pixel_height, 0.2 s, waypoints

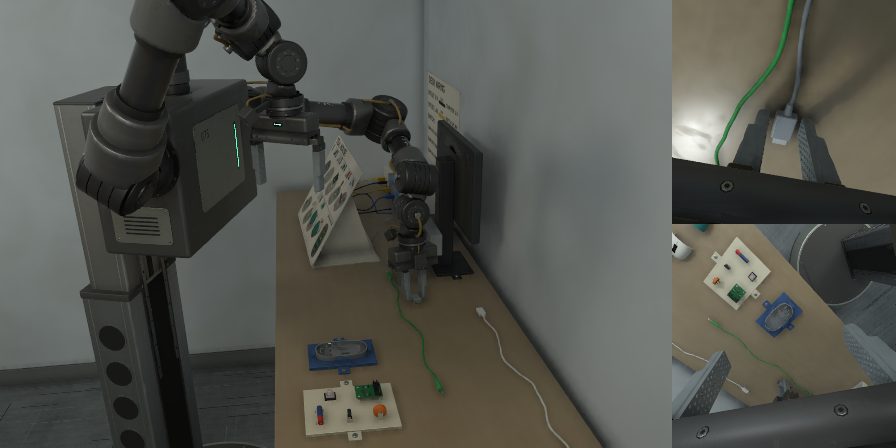R -99 343 1097, 0 100 0, -89 0 46, 110. L 158 737 1395, 3 99 -10, 94 0 33, 29. Base. Camera 755, -2 37 93, 100 4 0

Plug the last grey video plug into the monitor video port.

R288179412 L414294014500500500500 B500500500
